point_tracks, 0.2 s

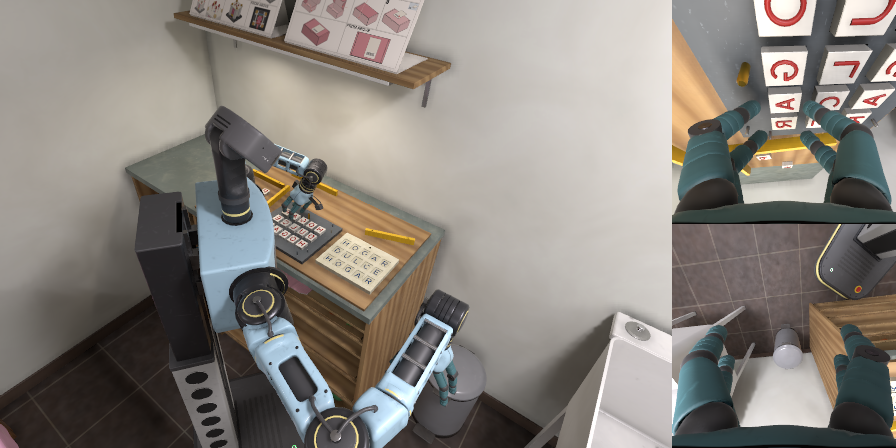R 192 334 874, -5 77 64, -73 -46 50, 112, tips 19 -66 131, 19 66 131, -19 66 131, -19 -66 131. L -160 -52 1477, -41 56 72, -60 42 -68, 42, tips 19 27 131, 19 -32 132, -19 -27 131, -19 27 131. Base. Camera 967, 5 -77 -64
0: (433.2, 342.5, 0.797)
1: (447.6, 393.8, 0.841)
2: (397.6, 354.9, 0.907)
3: (0.019, -0.066, 0.131)
4: (0.019, 0.066, 0.131)
5: (-0.019, 0.066, 0.131)
6: (-0.019, -0.066, 0.131)
10: (303.8, 189.2, 1.391)
11: (286.8, 212.5, 1.456)
12: (298.0, 205.8, 1.498)
13: (0.019, 0.027, 0.131)
14: (0.019, -0.032, 0.132)
15: (-0.019, -0.027, 0.131)
16: (-0.019, 0.027, 0.131)
base: (0.000, 0.000, 0.000)

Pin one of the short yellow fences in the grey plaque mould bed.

0: (433.2, 342.5, 0.797)
1: (447.7, 393.8, 0.841)
2: (397.6, 355.0, 0.906)
10: (311.2, 182.6, 1.373)
11: (294.7, 206.9, 1.439)
12: (304.8, 200.6, 1.479)
14: (0.019, -0.027, 0.131)
